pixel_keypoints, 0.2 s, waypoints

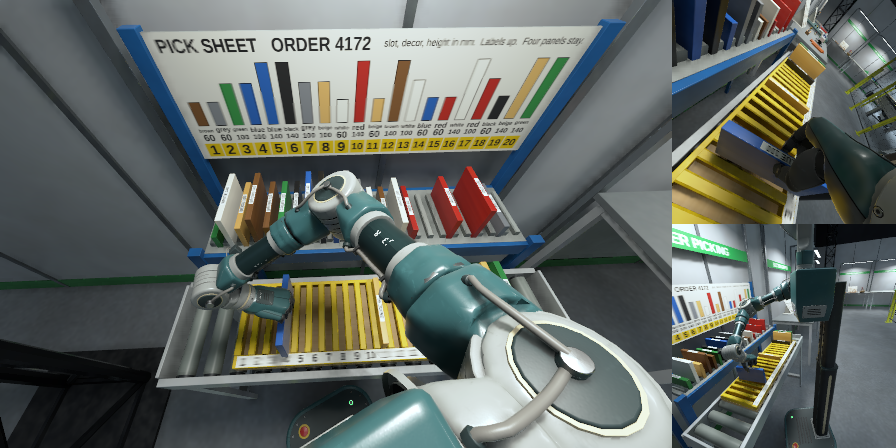R -147 231 669, 3 61 79, 100 -5 0, 3, tips 15 36 124, 16 62 125, 7 45 62, -10 43 56, -22 41 51. Base. Head -26 52. Camera 1579, 0 -61 -79

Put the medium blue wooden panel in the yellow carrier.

R437602520445627517450626517t505535481i507463479m500500500r500499500l501500501 E501499
